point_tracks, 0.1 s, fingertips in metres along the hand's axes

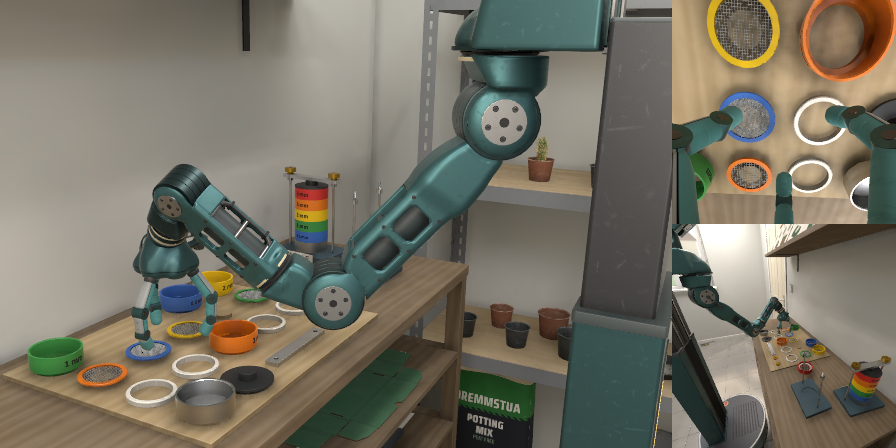R -264 164 1116, -1 97 25, 59 20 -78, 92, tips 0 -54 152, 47 27 153, -47 27 153. Base. Camera 509, 2 -97 -25
0: (165.0, 254.2, 1.086)
1: (155.0, 315.7, 1.159)
2: (183.8, 338.3, 1.072)
3 thumb: (0.000, -0.054, 0.152)
4 index: (0.047, 0.027, 0.153)
5 middle: (-0.047, 0.027, 0.153)
base: (0.000, 0.000, 0.000)

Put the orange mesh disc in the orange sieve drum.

0: (132.3, 264.6, 1.057)
1: (127.4, 325.8, 1.134)
2: (146.3, 352.3, 1.040)
4 index: (0.048, 0.027, 0.153)
